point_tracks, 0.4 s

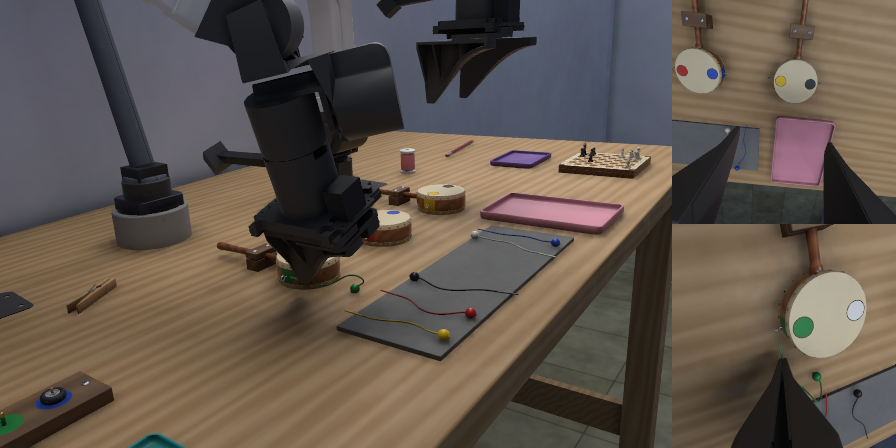R -34 49 620, 25 83 51, 56 -55 62, 0. L 151 -178 833, 4 96 28, 69 -23 69, 75. Camera 256, -6 -95 -30
0: (264.9, 167.0, 0.559)
1: (295.2, 277.8, 0.614)
2: (307.5, 265.6, 0.626)
10: (448.1, -4.2, 0.799)
11: (466.2, 87.8, 0.866)
12: (426.4, 93.9, 0.800)

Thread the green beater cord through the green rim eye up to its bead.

0: (263.2, 166.7, 0.560)
1: (293.8, 277.3, 0.614)
2: (305.8, 265.3, 0.627)
10: (448.0, -4.2, 0.799)
11: (466.3, 87.8, 0.866)
12: (426.4, 93.9, 0.800)
